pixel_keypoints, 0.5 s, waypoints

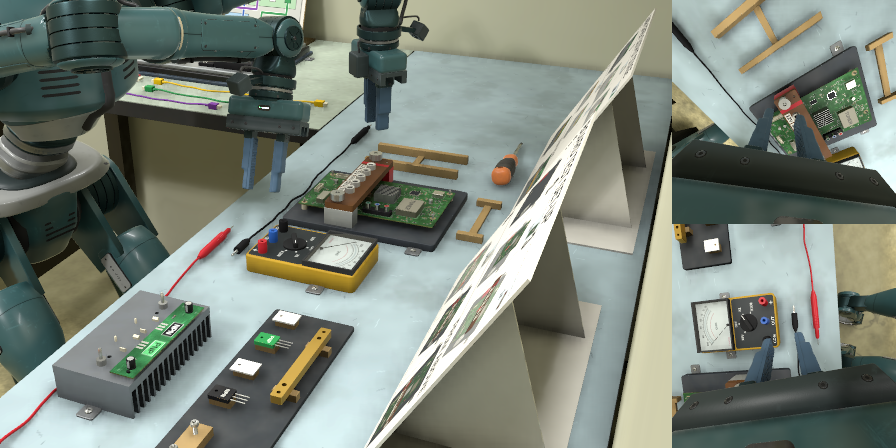R -108 -60 1252, -11 99 8, -96 -13 24, 30. L 67 -173 1411, 0 89 45, 40 42 -81, 30. Base. Camera 1413, 0 -89 -46

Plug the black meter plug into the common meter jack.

R430344521430467510399458513 L541234500546349500533334500 B500500500
